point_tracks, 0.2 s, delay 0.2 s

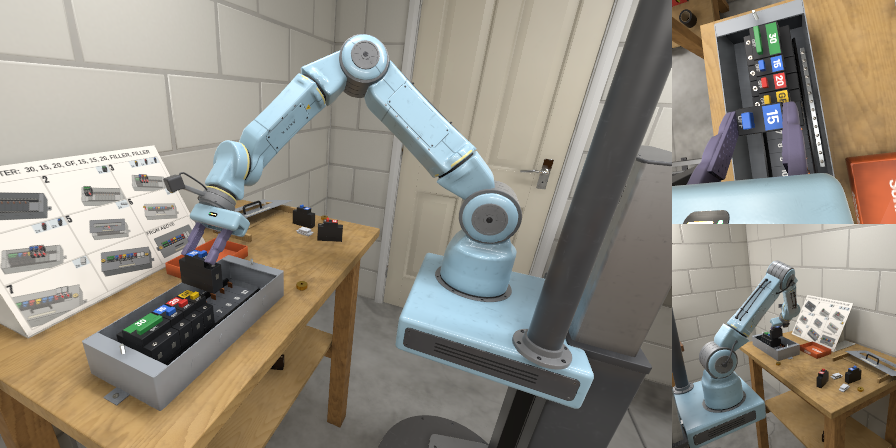R -261 48 593, -33 87 -36, -91 -20 36, 43. Camera 1325, 6 -93 -37
0: (220.6, 193.7, 0.635)
1: (203.6, 254.0, 0.581)
2: (177.2, 245.8, 0.604)

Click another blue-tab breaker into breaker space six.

0: (220.8, 198.1, 0.640)
1: (201.9, 257.7, 0.587)
2: (179.6, 250.7, 0.607)
